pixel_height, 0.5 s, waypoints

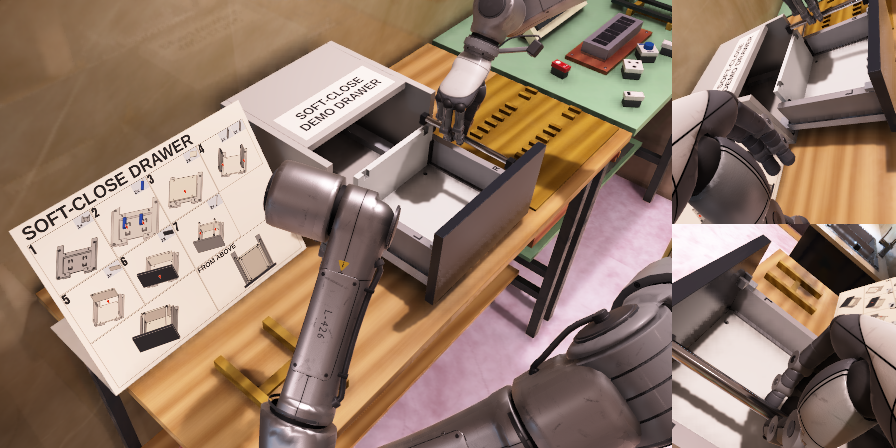R 231 793 1021, 1 100 0, -65 1 -76, 6, tips 16 37 134, 25 60 136, 7 59 134, -11 47 60. L -6 713 645, 0 100 0, -13 0 -99, 46, tips 13 -20 134, 25 -82 136, 6 -82 135, -11 -82 131. Base. Camera 976, 0 71 70, 100 0 0

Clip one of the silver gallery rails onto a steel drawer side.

R460136178502501490494t500522492i498491497m498488493r500500500 L332252263t500500500i500500500r500500500 B500500500
